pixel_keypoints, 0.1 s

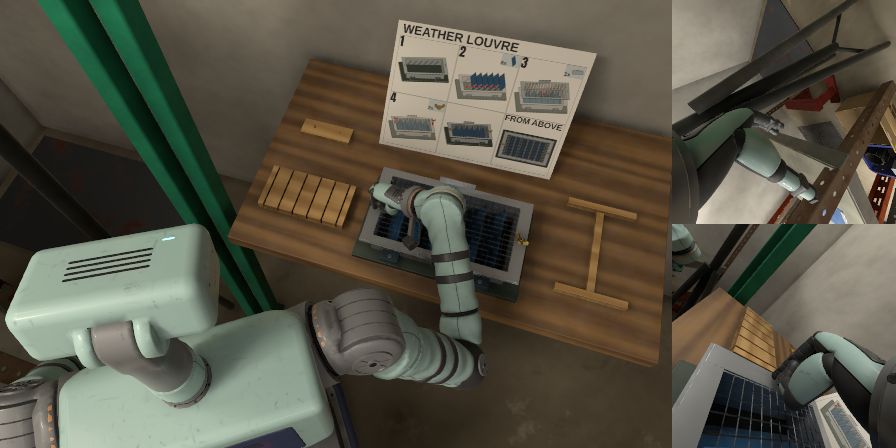R 87 -41 1161, -20 25 95, -74 -68 2, 0, tips 18 37 68, 15 38 104, 5 37 63. L -456 227 1289, -56 81 17, 49 49 -72, 81, tips 13 10 103, 18 -89 104, 3 -90 105. Base. Camera 1968, -5 -45 -89

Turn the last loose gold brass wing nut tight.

R551436506538466506531458506t500500499i500502501m500500500 L338579500318656500309619500t500500500i500500500m500500500 B500500500
